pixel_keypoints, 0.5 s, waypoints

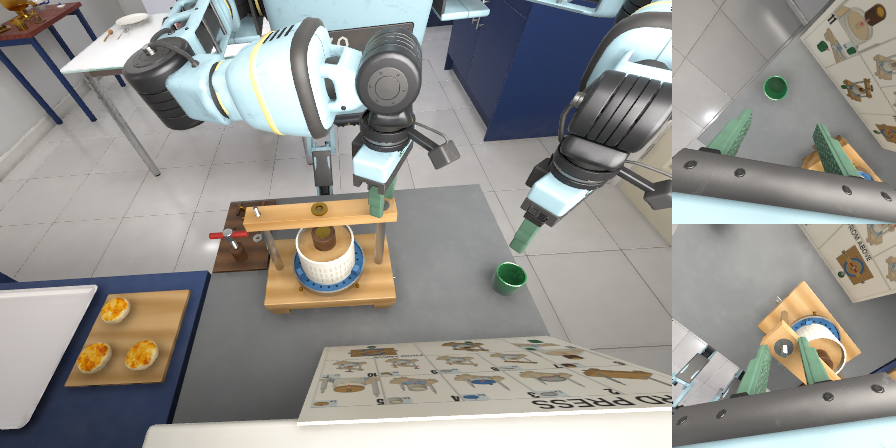R 76 -39 499, 8 63 77, -48 71 -52, 36. L 320 10 487, 7 63 77, -81 49 -32, 78. Base. Camera 1340, -8 -63 -77

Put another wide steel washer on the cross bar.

R524324484533412484515442488 L737425500679532500715486500 B500500500
